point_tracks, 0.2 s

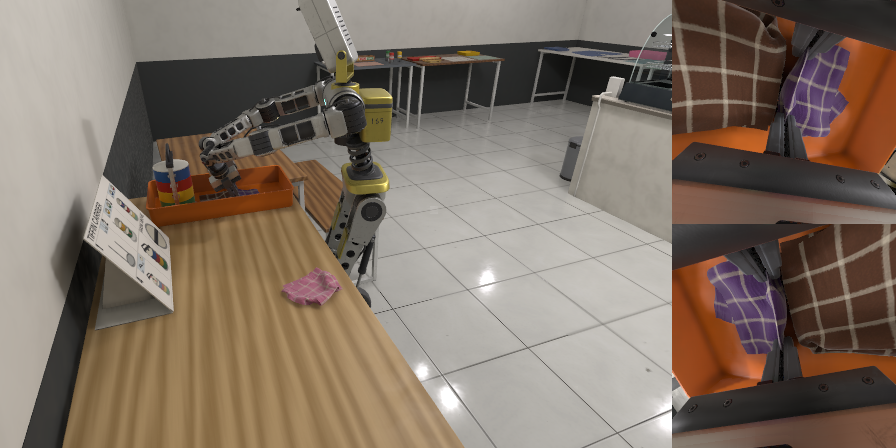R -429 -151 1804, 40 80 44, -87 48 -9, 3. L -401 -110 1726, 32 69 65, 87 -48 9, 3. Base. Camera 760, 0 -88 -48
0: (218.4, 162.7, 1.750)
1: (235.6, 186.0, 1.805)
2: (230.8, 188.6, 1.803)
10: (221.1, 173.0, 1.648)
11: (238.2, 194.4, 1.727)
12: (233.1, 197.2, 1.725)
base: (0.000, 0.000, 0.000)

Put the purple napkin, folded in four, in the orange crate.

0: (218.4, 162.7, 1.750)
1: (236.3, 185.6, 1.805)
2: (230.1, 189.0, 1.802)
10: (221.1, 173.0, 1.648)
11: (239.0, 194.0, 1.727)
12: (232.3, 197.6, 1.725)
